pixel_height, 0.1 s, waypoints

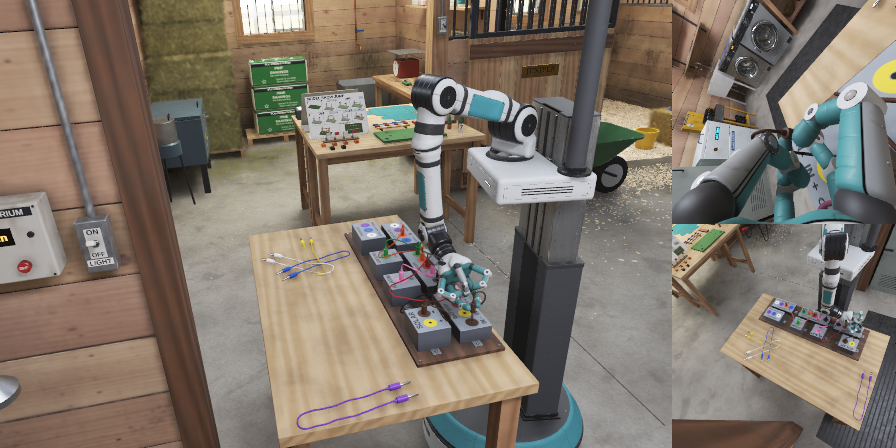R 328 779 1141, 29 43 -86, 16 86 48, 29, tips 0 28 100, 26 -8 108, 15 12 148, -10 17 148, -25 -9 108. Base. Camera 891, -2 42 91, 100 5 0

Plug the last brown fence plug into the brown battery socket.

R471302108500500500484t500500500i500500500m493500498r508498497l500500500 B500500500
